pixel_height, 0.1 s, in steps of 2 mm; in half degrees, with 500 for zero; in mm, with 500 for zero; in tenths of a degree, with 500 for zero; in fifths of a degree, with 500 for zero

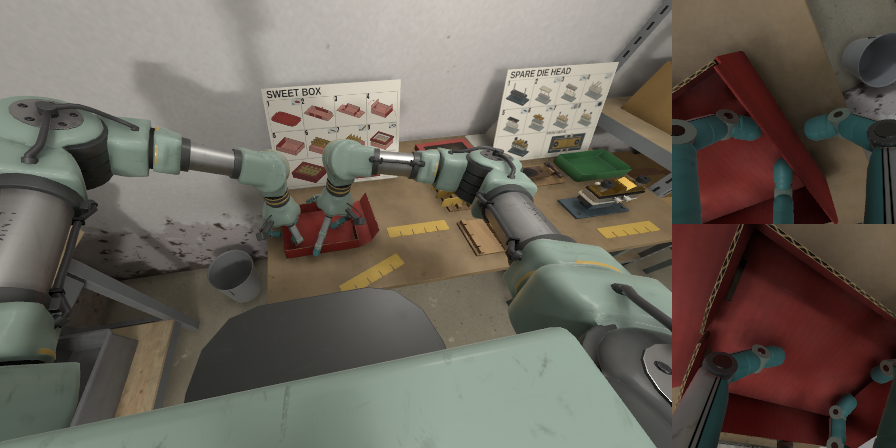R -16 536 390, -14 99 -2, -97 -14 -18, 130, tips 0 -8 143, 91 54 133, -90 53 134. L -139 545 366, 0 100 0, -98 0 -18, 41, tips 0 28 133, 25 -15 133, -25 -15 133. Base. Head -10 53. Camera 1392, 0 80 60, 100 0 0

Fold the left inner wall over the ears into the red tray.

R330225427500500499485t500500500i496497504m504498503 L287233424500500500490t500494500i495503500m505503500 B500500500
